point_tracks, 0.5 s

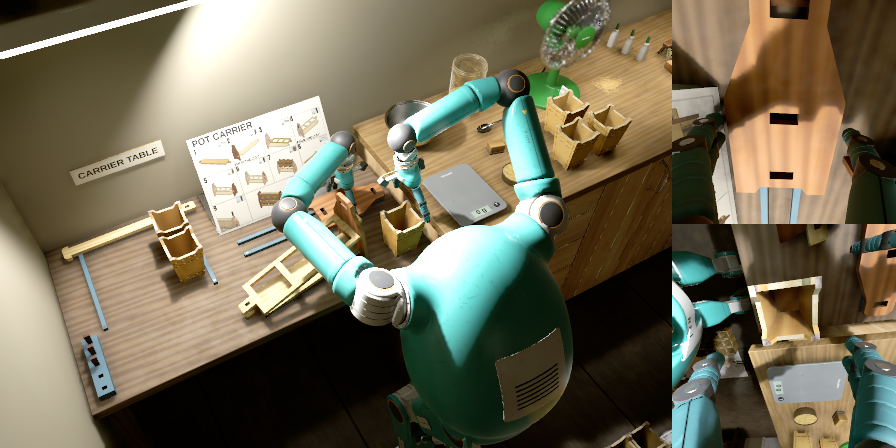R 208 -67 1714, 20 60 78, -41 -67 62, 126, tips 0 -75 145, 12 74 146, -12 74 147. L 21 -68 1933, 1 66 75, 46 66 -59, 126, tips 0 74 145, 12 -74 147, -12 -74 146. Base. Camera 1443, -2 -66 -75
0: (406.7, 168.7, 1.621)
1: (425.2, 215.9, 1.669)
2: (399.0, 181.3, 1.760)
3: (0.000, -0.075, 0.145)
4: (0.012, 0.074, 0.146)
5: (-0.012, 0.074, 0.147)
10: (341.8, 172.5, 1.843)
11: (353.4, 216.5, 1.890)
12: (330.9, 185.9, 1.977)
13: (0.000, 0.074, 0.145)
14: (0.012, -0.074, 0.147)
15: (-0.012, -0.074, 0.146)
base: (0.000, 0.000, 0.000)

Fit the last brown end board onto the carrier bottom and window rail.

0: (406.7, 168.7, 1.621)
1: (425.2, 215.9, 1.669)
2: (399.0, 181.3, 1.759)
10: (341.9, 174.6, 1.850)
11: (353.4, 218.3, 1.897)
12: (331.1, 187.7, 1.983)
13: (0.000, 0.072, 0.145)
14: (0.012, -0.072, 0.146)
15: (-0.012, -0.072, 0.146)
